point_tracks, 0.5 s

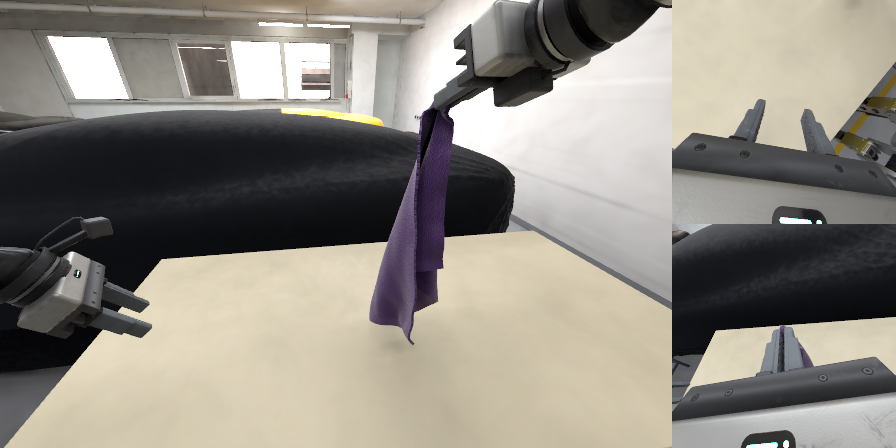R 151 -170 319, -28 -4 96, 95 -15 27, 4. L -318 149 381, 39 62 68, 62 37 -69, 50. Base. Head -12 29. Camera 739, 0 -88 -48
0: (547.6, 31.8, 0.204)
1: (439.0, 97.5, 0.316)
2: (453.7, 97.4, 0.323)
10: (46.5, 282.1, 0.299)
11: (138.7, 330.1, 0.356)
12: (137.1, 302.0, 0.405)
base: (0.000, 0.000, 0.000)
head: (-0.202, 0.497)

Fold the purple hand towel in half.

0: (547.9, 32.0, 0.204)
1: (439.3, 97.6, 0.316)
2: (453.7, 97.5, 0.323)
